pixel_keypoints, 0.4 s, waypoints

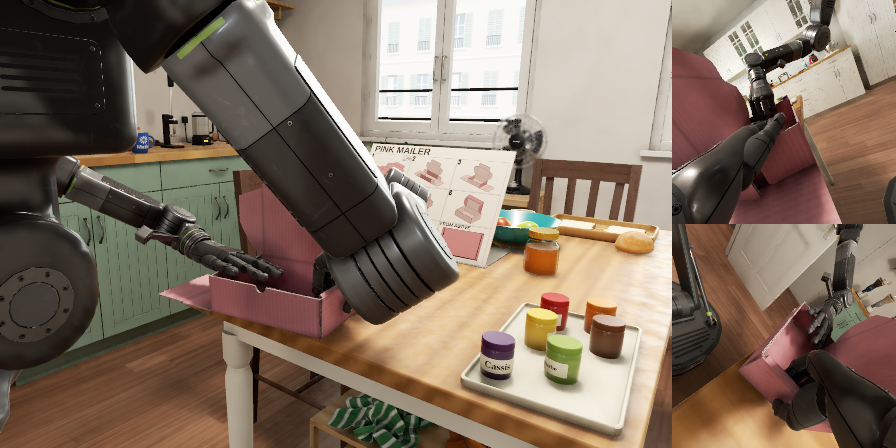R 7 138 830, 8 93 37, -92 -8 38, 15, tips 16 35 123, 21 66 125, 4 64 125, -13 62 122, -28 63 109. L -195 147 917, 32 93 -17, -83 36 43, 28, tips 56 -104 74, 26 -140 101, 4 -154 101, -17 -145 98, -40 -124 84. Base. Camera 353, 1 -97 -22

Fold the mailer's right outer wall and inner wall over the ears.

R498523501511620502495617499t500501500i500501500m500499500r500500500l500500500 L378529500384624499406612497t501500501i500497496m500501500r500501500l500502501 B500500500
